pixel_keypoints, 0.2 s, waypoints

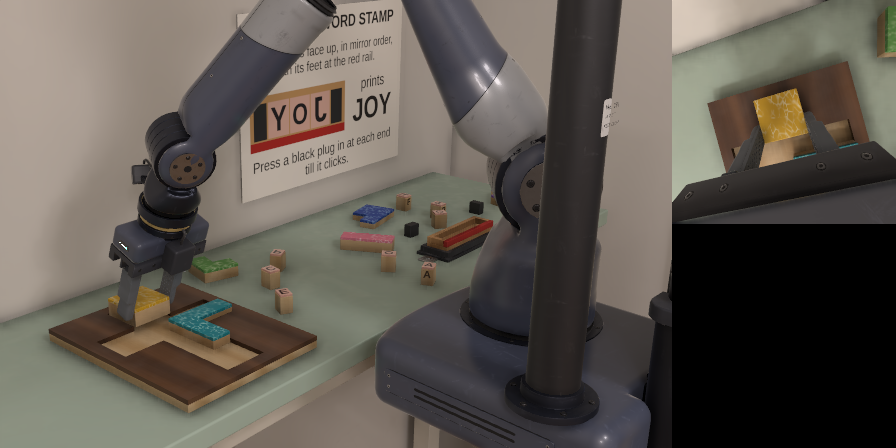R -238 96 1118, -28 80 53, 64 -25 72, 54. Camera 496, 1 -95 -32

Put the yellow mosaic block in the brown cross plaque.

R328503501290629503332604499
